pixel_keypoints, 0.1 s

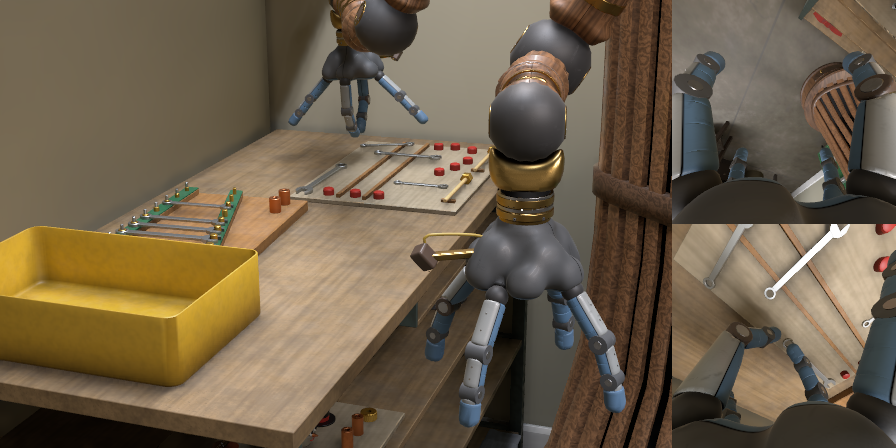R 46 -208 2404, 8 96 28, -32 29 -90, 19, tips 0 -19 179, 145 0 158, 0 19 179, -146 0 158. L 203 163 1233, 3 95 32, -80 -17 57, 195, tips 0 110 179, 110 0 179, 0 -110 179, -110 0 179. Base. Camera 653, -2 -95 -32

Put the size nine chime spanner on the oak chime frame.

R529269517537347519531353517t500500500i500500500m500500500r500500500 L685567500 B500500500
